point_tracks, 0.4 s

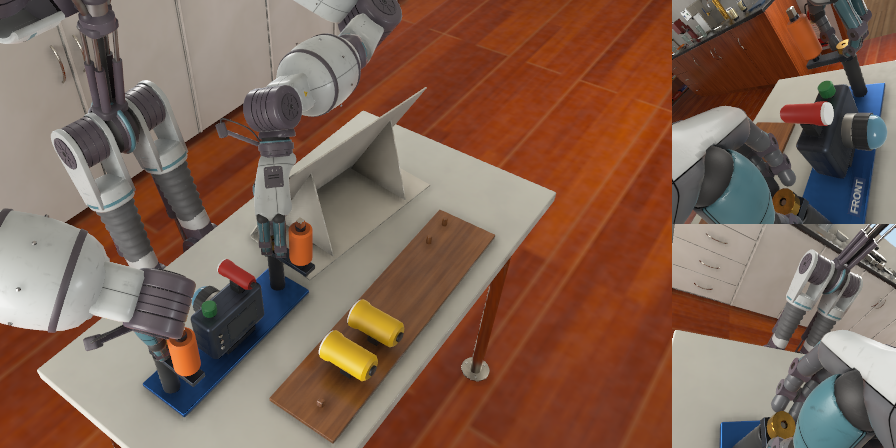R -300 198 1125, 1 72 70, -38 -64 66, 25, tips 21 34 152, 34 80 154, 9 80 153. L -123 29 1296, 0 72 70, -13 -69 71, 30, tips 22 -33 153, 33 -83 154, 8 -83 154. Base. Camera 1080, 0 -71 -70
0: (142.6, 294.5, 1.042)
1: (160.3, 350.4, 1.110)
2: (154.8, 330.0, 1.140)
3: (0.021, 0.034, 0.152)
4: (0.034, 0.080, 0.154)
5: (0.009, 0.080, 0.153)
10: (267.7, 191.6, 1.212)
11: (271.3, 228.9, 1.314)
12: (272.8, 247.0, 1.278)
13: (0.022, -0.033, 0.153)
14: (0.033, -0.083, 0.154)
15: (0.008, -0.083, 0.154)
base: (0.000, 0.000, 0.000)

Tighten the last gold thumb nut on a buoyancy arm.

0: (143.0, 294.8, 1.043)
1: (160.0, 350.2, 1.112)
2: (155.4, 330.9, 1.140)
3: (0.021, 0.038, 0.152)
4: (0.033, 0.076, 0.154)
5: (0.009, 0.077, 0.154)
10: (267.7, 191.6, 1.213)
11: (271.7, 230.6, 1.311)
12: (272.6, 245.3, 1.282)
13: (0.022, -0.036, 0.153)
14: (0.033, -0.079, 0.154)
15: (0.009, -0.078, 0.154)
